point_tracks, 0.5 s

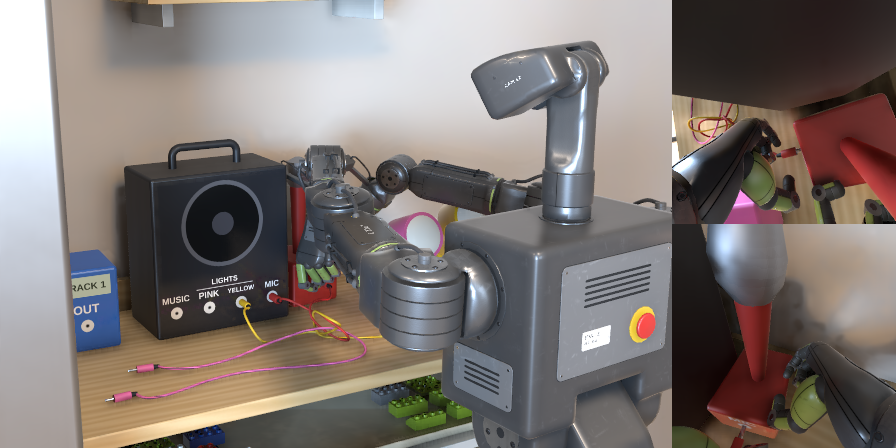R -35 53 1964, -44 90 0, -49 -24 84, 16, tips 18 22 106, 18 63 109, 7 44 74, -10 40 66, -22 39 59. L -14 93 1881, 35 62 70, 49 -76 43, 29, tips 16 -17 107, 16 -78 108, 6 -43 75, -10 -41 66, -21 -39 59. Base. Camera 627, 0 -97 -25
0: (344.2, 194.5, 1.964)
1: (321.4, 253.1, 1.948)
2: (312.3, 248.2, 1.979)
3: (0.018, 0.022, 0.106)
4: (0.018, 0.063, 0.109)
5: (0.007, 0.044, 0.074)
6: (-0.010, 0.040, 0.066)
7: (-0.022, 0.039, 0.059)
10: (303.2, 233.4, 1.797)
11: (334.1, 263.2, 1.891)
12: (321.0, 283.9, 1.870)
13: (0.016, -0.017, 0.107)
14: (0.016, -0.078, 0.108)
15: (0.006, -0.043, 0.075)
16: (-0.010, -0.041, 0.066)
17: (-0.021, -0.039, 0.059)
base: (0.000, 0.000, 0.000)

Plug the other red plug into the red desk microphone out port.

0: (347.6, 185.2, 1.962)
1: (324.5, 243.5, 1.949)
2: (318.1, 240.4, 1.971)
3: (0.018, 0.031, 0.107)
4: (0.017, 0.061, 0.109)
7: (-0.021, 0.039, 0.059)
10: (315.4, 219.3, 1.775)
11: (346.2, 250.1, 1.869)
12: (333.0, 271.0, 1.848)
13: (0.015, -0.017, 0.107)
14: (0.016, -0.077, 0.108)
15: (0.006, -0.044, 0.075)
base: (0.000, 0.000, -0.001)
